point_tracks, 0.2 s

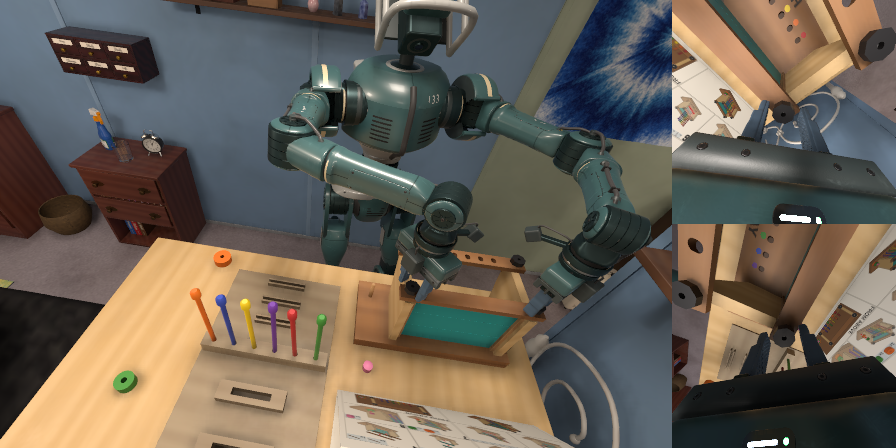R 153 123 612, -9 72 69, 51 63 -59, 41. L 401 158 606, -10 72 69, 86 -29 42, 41. Base. Camera 719, 9 -72 -69
0: (429.9, 244.3, 0.529)
1: (402.1, 273.6, 0.630)
2: (422.3, 296.3, 0.594)
10: (576.8, 265.2, 0.523)
11: (546.7, 297.1, 0.619)
12: (528.9, 309.4, 0.593)
base: (0.000, 0.000, 0.000)

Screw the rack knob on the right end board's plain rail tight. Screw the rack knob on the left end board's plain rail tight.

0: (429.5, 244.1, 0.529)
1: (397.8, 277.4, 0.622)
2: (426.2, 292.0, 0.602)
10: (576.4, 265.0, 0.524)
11: (539.4, 292.3, 0.626)
12: (536.2, 314.6, 0.586)
